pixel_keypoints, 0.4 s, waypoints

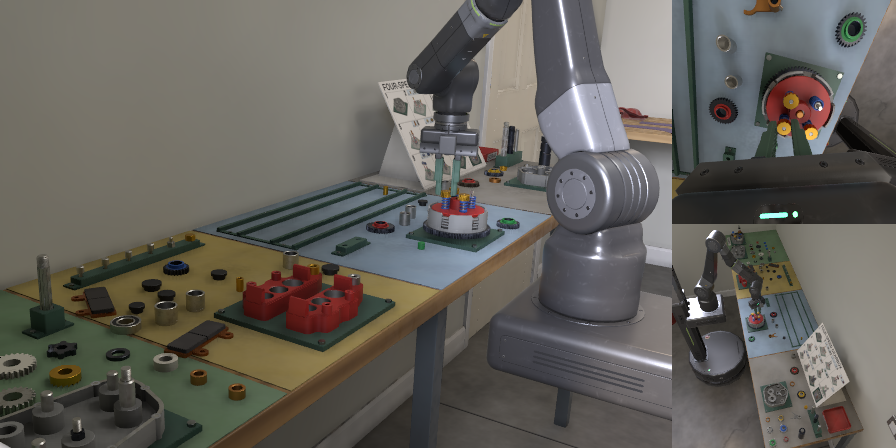R 221 -70 1483, -3 96 28, 97 9 -23, 19. Base. Camera 1283, 3 -96 -27

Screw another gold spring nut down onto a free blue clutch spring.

R613357499606444503611447497 B500500500
